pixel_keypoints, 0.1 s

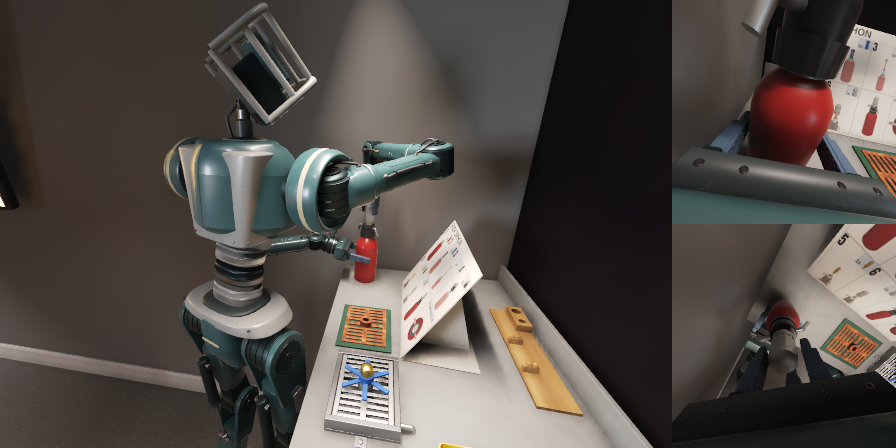R 121 -51 1112, -3 95 31, 57 27 -77, 44. L 119 118 1169, 96 26 -10, -18 30 -94, 83. Base. Camera 573, 4 -95 -31

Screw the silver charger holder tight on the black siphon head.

R535428500524475490540479510 L500532500529552504531538495 B500500500
